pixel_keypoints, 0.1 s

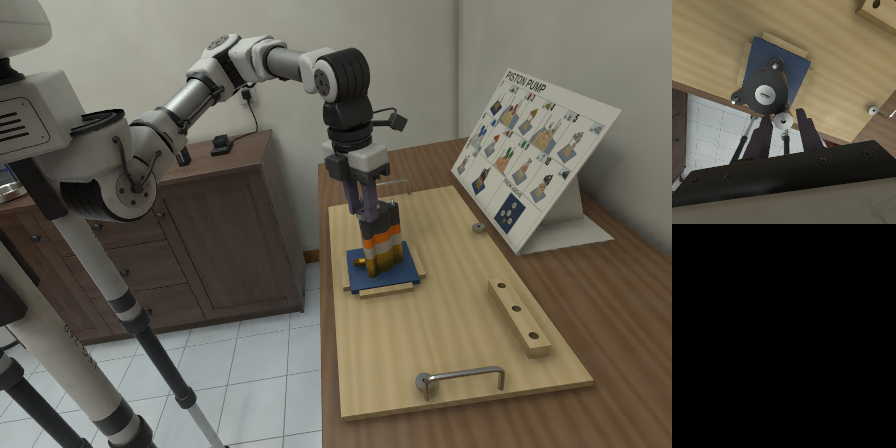R 47 -24 655, 17 84 52, 60 33 -73, 34. Base. Camera 504, -17 -84 -52

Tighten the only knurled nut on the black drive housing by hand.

R515380501512476488540479515 B500500500
